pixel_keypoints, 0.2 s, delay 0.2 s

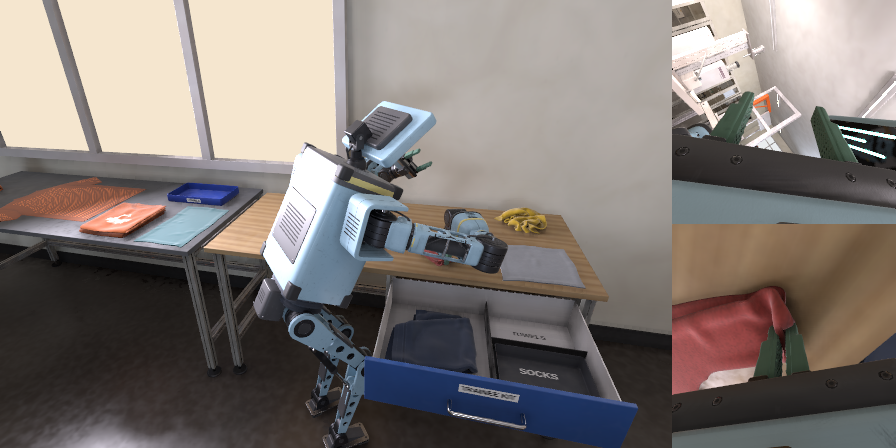R 444 149 1568, -3 83 56, 42 52 -74, 6. L 351 -266 1556, 57 -20 -80, -70 -62 -34, 65. Base. Camera 1031, -3 -90 -44

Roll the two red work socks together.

R613519501605550504611558498 L570425504594404522596434504 B500500500
